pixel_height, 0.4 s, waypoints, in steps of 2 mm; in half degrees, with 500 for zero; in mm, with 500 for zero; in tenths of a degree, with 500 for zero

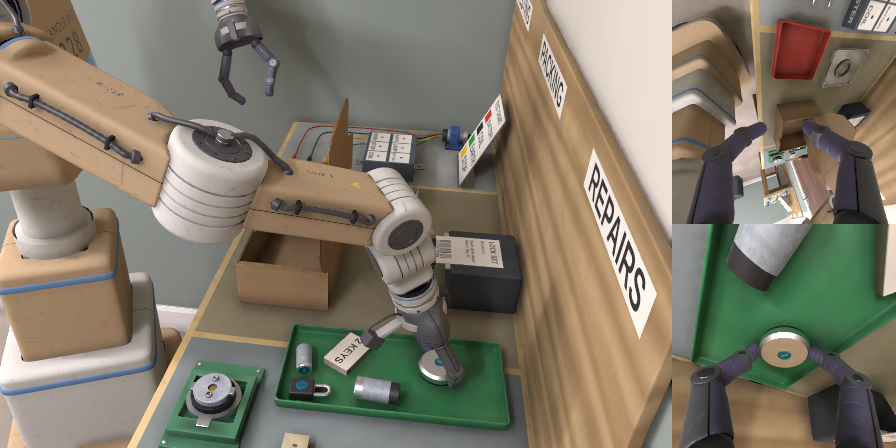R 153 642 620, 32 94 14, -40 0 92, 52, tips 0 -34 146, 0 35 146. L -155 453 1147, 27 85 -45, 95 -30 1, 40, tips 0 29 146, 0 -28 146. Base. Camera 1463, 1 55 83, 100 -1 0

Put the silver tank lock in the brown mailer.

R442345427499500501485t500517496i500476494 L253092505500500500499t500500500i500500500 B500500500
